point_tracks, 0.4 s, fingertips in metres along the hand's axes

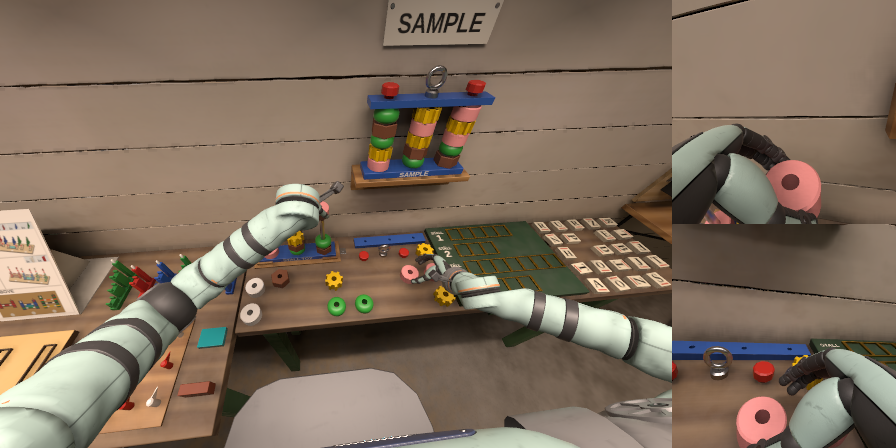R 239 136 659, -53 37 77, 42 -67 61, 62, tips 13 2 105, 18 77 106, 4 76 106. L -46 -41 596, 44 29 85, 64 56 -52, 45, tips 12 -9 104, 17 -66 105, 3 -67 105. Base. Head -6 46. Camera 633, 0 -67 -74
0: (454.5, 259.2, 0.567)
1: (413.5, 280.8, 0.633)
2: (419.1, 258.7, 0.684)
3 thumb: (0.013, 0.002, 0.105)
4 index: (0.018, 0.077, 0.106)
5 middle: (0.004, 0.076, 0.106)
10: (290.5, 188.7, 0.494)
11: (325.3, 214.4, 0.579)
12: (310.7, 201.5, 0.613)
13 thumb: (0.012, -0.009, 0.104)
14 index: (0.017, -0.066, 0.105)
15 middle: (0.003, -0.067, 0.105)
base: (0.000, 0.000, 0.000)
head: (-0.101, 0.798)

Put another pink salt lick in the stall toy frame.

0: (459.2, 259.7, 0.568)
1: (418.0, 281.5, 0.634)
2: (423.1, 259.2, 0.685)
5 middle: (0.004, 0.077, 0.106)
10: (293.4, 185.9, 0.502)
11: (325.7, 209.6, 0.591)
12: (314.4, 200.0, 0.617)
13 thumb: (0.013, -0.032, 0.101)
14 index: (0.017, -0.051, 0.102)
15 middle: (0.003, -0.058, 0.103)
